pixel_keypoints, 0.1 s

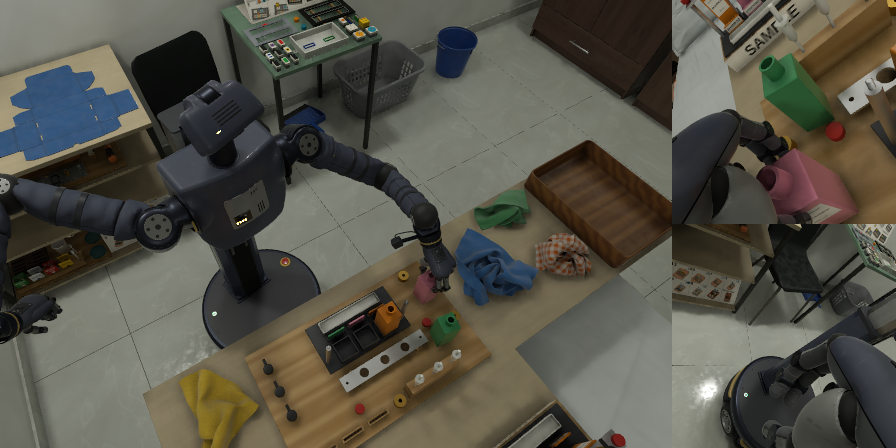R -719 243 1070, -1 55 83, 6 -83 55, 20, tips 14 29 124, 23 65 125, 6 64 125, -10 40 66, -21 39 60. L 276 165 1261, -1 55 84, -53 -71 46, 44, tips 16 -16 124, 23 -75 125, 5 -74 125, -10 -41 59, -21 -40 54. Base. Camera 2056, 1 -55 -83

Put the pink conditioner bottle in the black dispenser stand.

R182615500208656500215633500 L602550491588570489599589495t504460487i498521495m500521493r500499498l500500499 B500500500
